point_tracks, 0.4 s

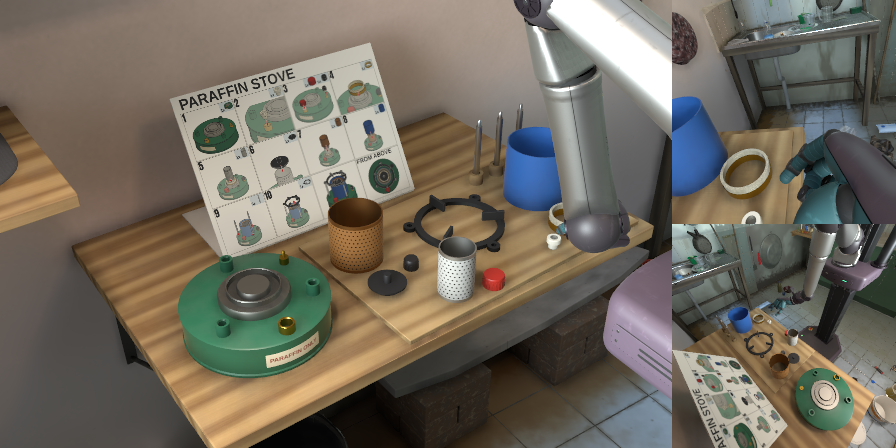R 404 1 1374, -26 20 94, 92 -25 30, 28, tips 15 17 124, 15 76 126, 6 43 74, -10 40 66, -21 39 60. Base. Camera 868, -4 -83 -56
0: (618.9, 207.9, 1.260)
1: (565.1, 227.4, 1.366)
2: (588.7, 220.2, 1.381)
3: (0.015, 0.017, 0.124)
4: (0.015, 0.076, 0.126)
5: (0.006, 0.043, 0.074)
6: (-0.010, 0.040, 0.066)
7: (-0.021, 0.039, 0.060)
base: (0.000, 0.000, 0.000)

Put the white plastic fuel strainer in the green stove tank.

0: (606.9, 216.2, 1.287)
1: (557.8, 233.8, 1.395)
2: (575.7, 228.3, 1.406)
3: (0.016, 0.026, 0.123)
4: (0.016, 0.067, 0.125)
5: (0.006, 0.043, 0.071)
6: (-0.010, 0.040, 0.063)
7: (-0.021, 0.039, 0.058)
